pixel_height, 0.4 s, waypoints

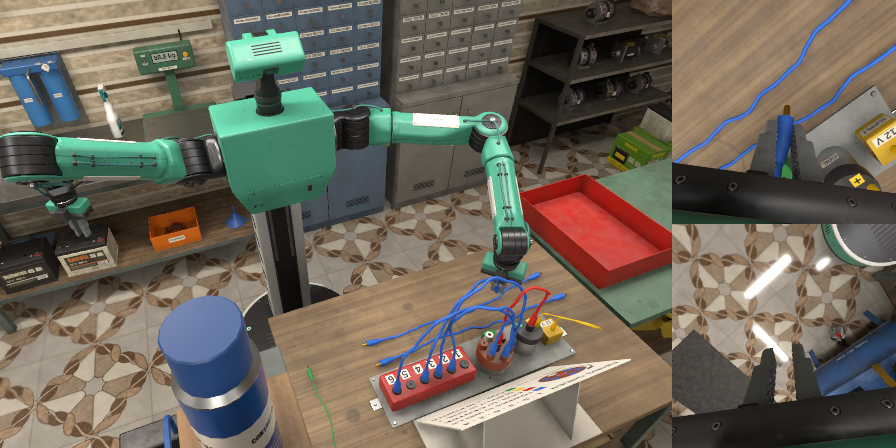R -816 887 1029, 0 100 0, 99 0 -16, 17. L 440 1002 867, 6 99 13, 89 0 -46, 15. Base. Camera 1128, -2 65 76, 100 3 0

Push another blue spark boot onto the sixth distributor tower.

R082231240 L493299161451483520485 B500500500
